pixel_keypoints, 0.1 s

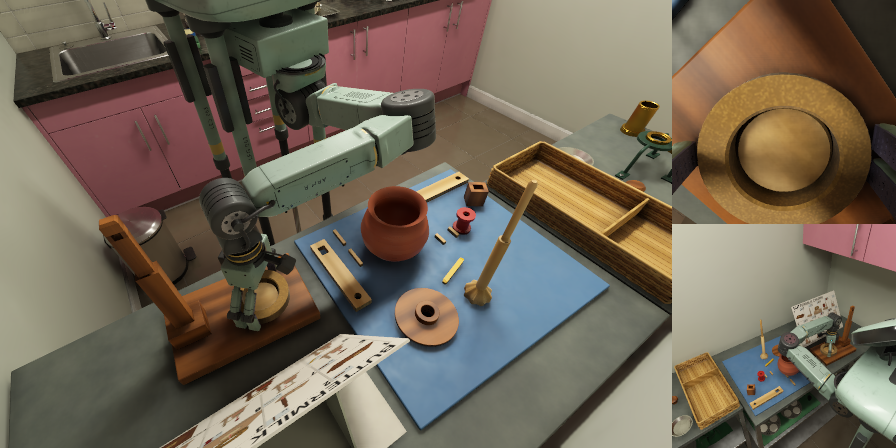R -148 144 673, 4 68 73, -22 72 -66, 120. Base. Camera 622, -4 -68 -73

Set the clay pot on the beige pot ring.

R410546485436559488411650486 B500500500
